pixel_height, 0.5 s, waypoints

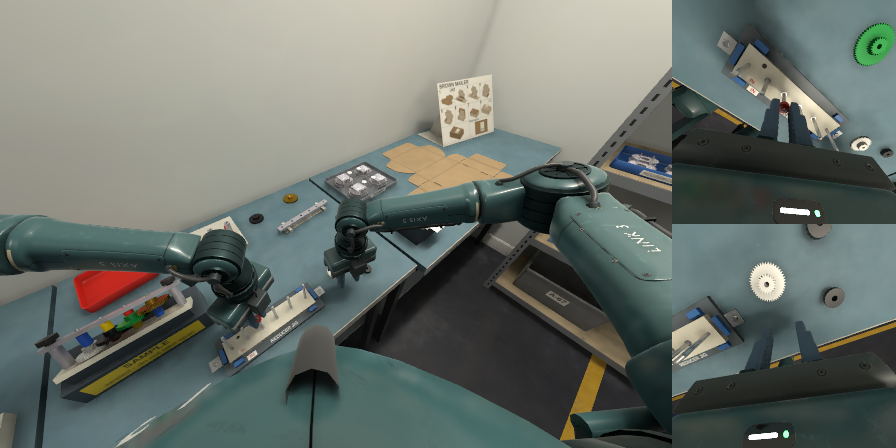R 32 497 309, 0 100 -1, 89 0 45, 33. L -166 466 198, 0 100 0, 39 0 92, 14. Base. Camera 539, 0 70 72, 100 0 0

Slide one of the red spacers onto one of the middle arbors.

R335254080 L260324033500500500510 B500500500
